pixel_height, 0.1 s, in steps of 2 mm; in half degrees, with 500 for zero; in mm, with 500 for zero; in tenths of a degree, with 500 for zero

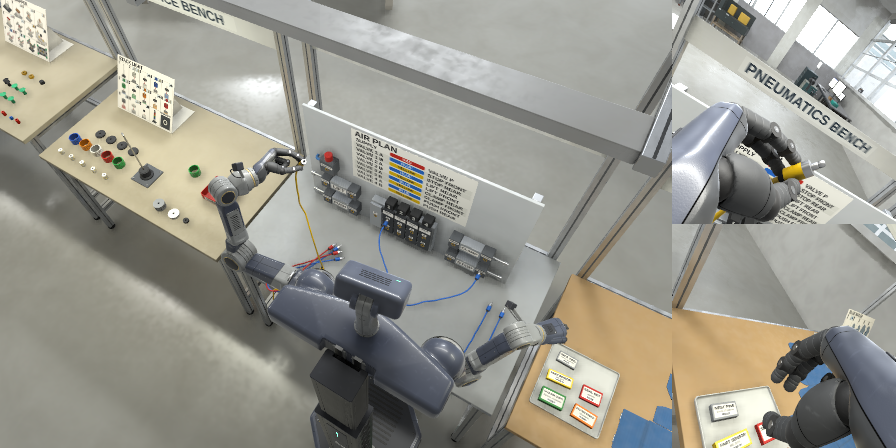R 602 1597 585, 26 96 10, 92 -28 28, 27, tips 15 26 125, 24 68 126, 6 68 125, -10 40 66, -22 39 60. L -175 1149 957, 97 23 -3, -6 14 -99, 8, tips 14 -36 124, 25 -59 126, 5 -58 125, -10 -43 56, -22 -42 50. Base. Camera 2748, -5 84 54, 100 6 0

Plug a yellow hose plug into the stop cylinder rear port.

R548332576t500500500i500500500m500500500r500500499l501500499 L298163800500500500492t504476490i496514495m500511494r500501500l500500500 B500500500
